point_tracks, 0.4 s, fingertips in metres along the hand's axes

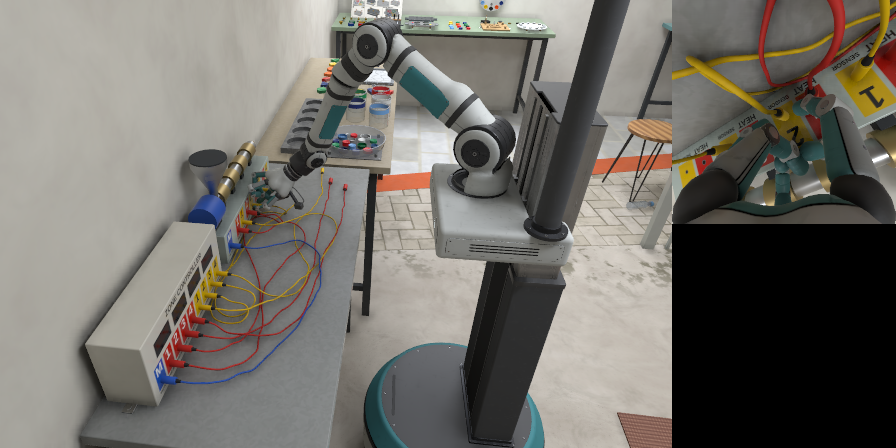R -254 -70 1572, -74 56 37, -67 -62 -41, 37, tips 0 28 100, 25 -4 146, 15 20 106, -16 20 107, -22 -10 143. Base. Camera 872, 0 -83 -56
0: (282.0, 178.8, 1.528)
1: (262.2, 206.8, 1.584)
2: (249.0, 195.4, 1.560)
3 thumb: (0.000, 0.028, 0.100)
4 index: (0.025, -0.004, 0.146)
5 middle: (0.015, 0.020, 0.106)
6 ring: (-0.016, 0.020, 0.107)
7 little: (-0.022, -0.010, 0.143)
base: (0.000, 0.000, 0.000)

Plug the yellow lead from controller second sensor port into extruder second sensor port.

0: (286.5, 181.4, 1.517)
1: (267.8, 208.8, 1.580)
2: (254.4, 197.1, 1.560)
4 index: (0.020, -0.004, 0.141)
6 ring: (-0.016, 0.022, 0.108)
7 little: (-0.023, -0.010, 0.142)
